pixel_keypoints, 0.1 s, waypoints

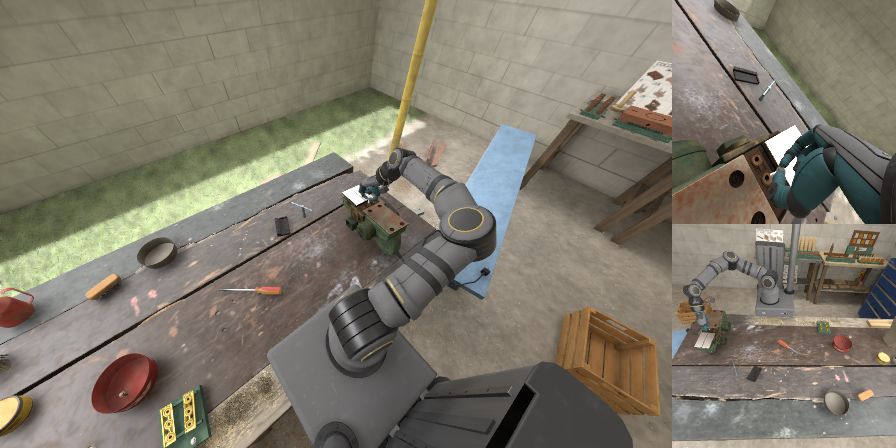R 121 -90 837, 7 71 70, -76 -42 50, 2, tips 14 27 90, 15 47 92, 5 37 57. Base. Head -38 52. Camera 1559, 0 -62 -78

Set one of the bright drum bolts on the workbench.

R531417487532460492530459485t501502499i501498499m500500500 B500500500 E500500
